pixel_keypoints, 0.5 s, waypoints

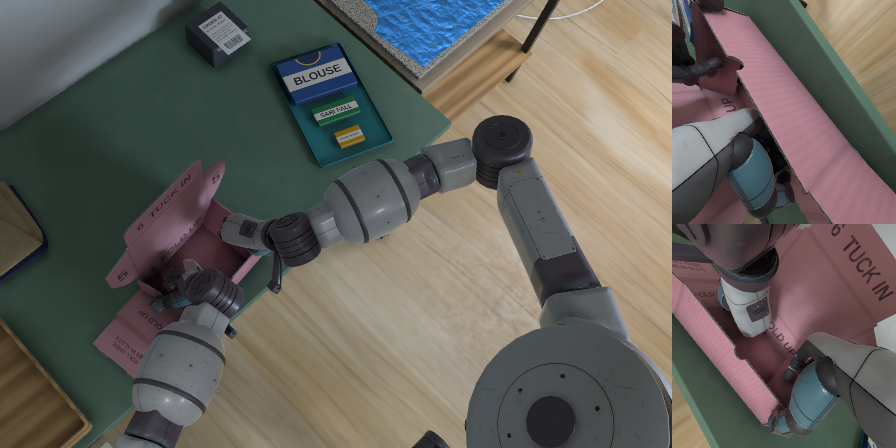R -199 40 1540, -3 17 98, -91 -41 4, 39, tips 21 15 153, 22 95 154, 9 54 87. L -396 155 1519, -85 33 40, -13 61 -78, 1, tips 23 -36 136, 29 -59 131, 9 -56 79. Base. Camera 1509, 11 -39 -91

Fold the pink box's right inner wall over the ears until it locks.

R403508505423530503402515505t501504500i500502501m500500503 L364582510321610510323604506t502484492i500501501m500500500 B500500500
